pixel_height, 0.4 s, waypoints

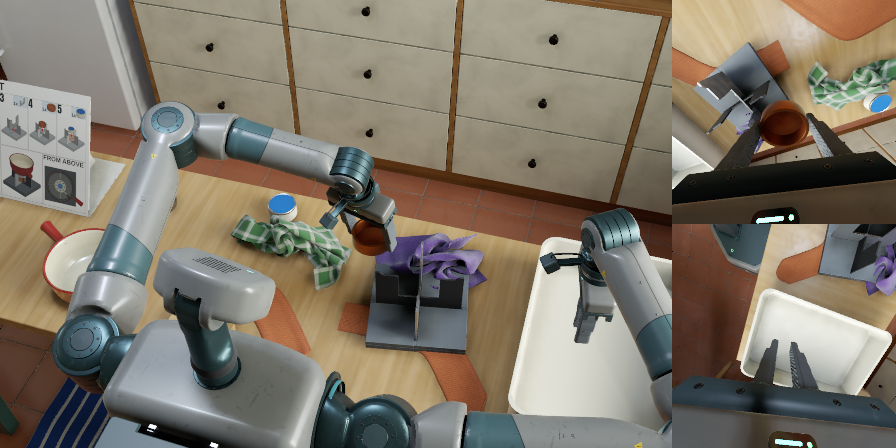R 370 1265 842, 0 100 0, 13 0 99, 22. L 6 1332 1132, 13 97 22, -84 0 54, 83. Base. Camera 1522, -4 75 66, 100 5 0

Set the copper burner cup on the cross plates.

R580328258501500499500 L413257177500533499490 B500500500
